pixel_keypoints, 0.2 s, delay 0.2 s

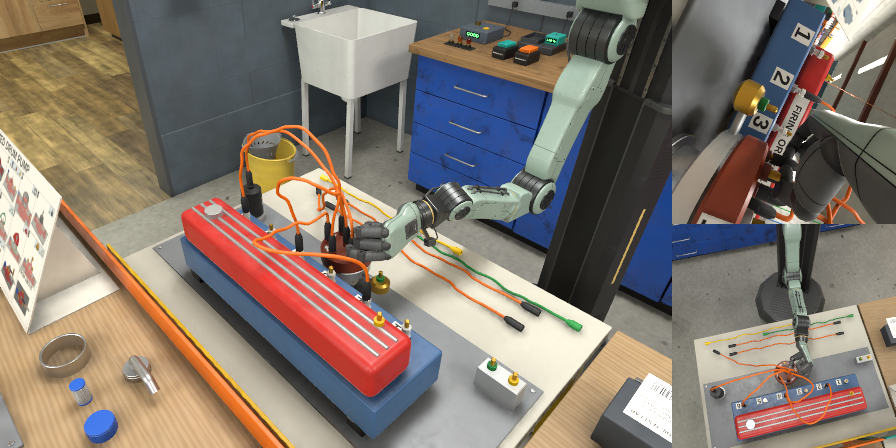R 22 41 1075, -97 6 23, -17 49 -85, 0, tips 21 44 126, 24 72 131, 8 54 75, -14 52 68. Base. Camera 1618, -1 -81 -59

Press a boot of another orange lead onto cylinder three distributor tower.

R562530504509529507507536508t505525484i507468478m500499500r500500500 B500500500
